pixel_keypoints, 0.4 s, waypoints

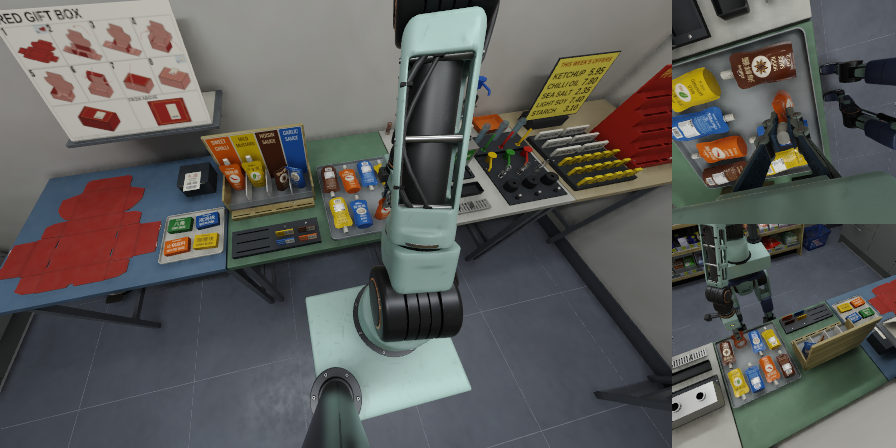R 180 -82 800, 0 50 87, 22 85 -48, 11. Base. Camera 758, 0 -50 -87

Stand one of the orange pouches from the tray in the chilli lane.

R558418452549451455551457461 B500500500
